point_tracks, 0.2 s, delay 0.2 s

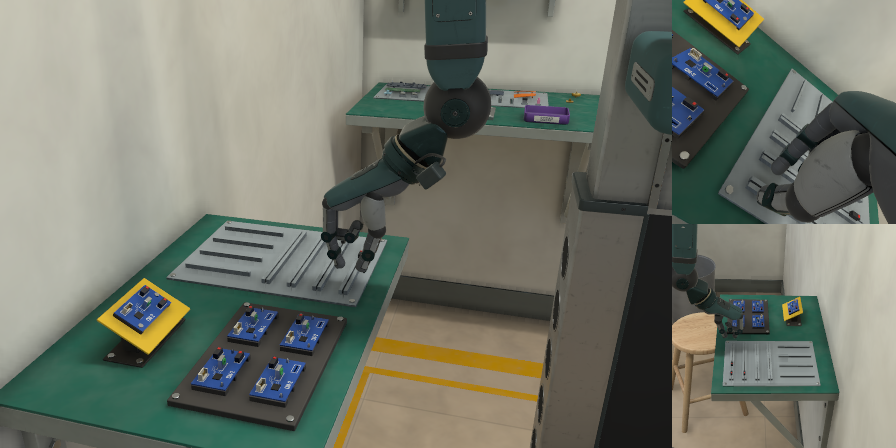R 19 46 820, -4 94 35, -95 -14 29, 5, tips 15 32 125, 15 61 126, 7 44 74. Base. Camera 427, 0 -91 -41
0: (354.0, 168.9, 0.778)
1: (358.9, 260.5, 0.816)
2: (340.4, 257.4, 0.823)
3: (0.015, 0.032, 0.125)
4: (0.015, 0.061, 0.126)
5: (0.007, 0.044, 0.074)
base: (0.000, 0.000, 0.000)

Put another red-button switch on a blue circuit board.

0: (354.0, 169.2, 0.777)
1: (359.0, 260.8, 0.816)
2: (340.3, 257.6, 0.823)
4: (0.015, 0.062, 0.126)
base: (-0.089, 0.000, -0.002)
